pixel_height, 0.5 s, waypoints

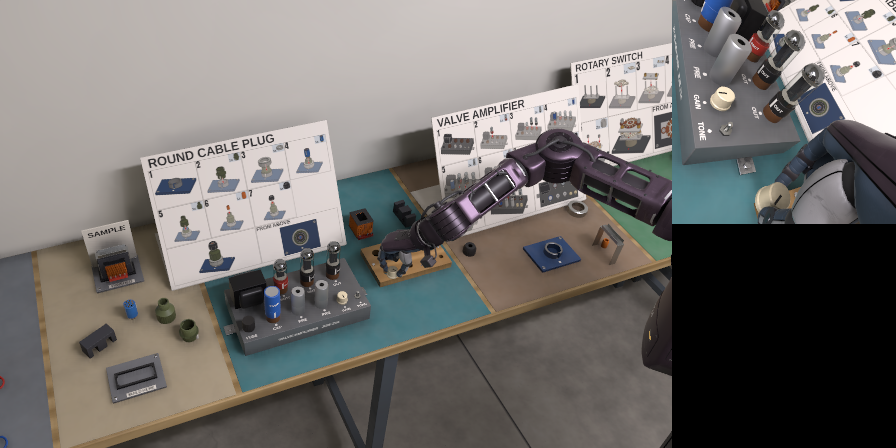R 162 1070 982, 1 100 0, -89 1 45, 9, tips 13 25 104, 13 55 105, 5 37 55, -9 35 49, -18 34 45. Base. Camera 1162, 3 69 72, 100 -4 0

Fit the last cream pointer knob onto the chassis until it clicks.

R361278099501537501491t501511497i502489497m500500499r500501498l501501499 B500500500
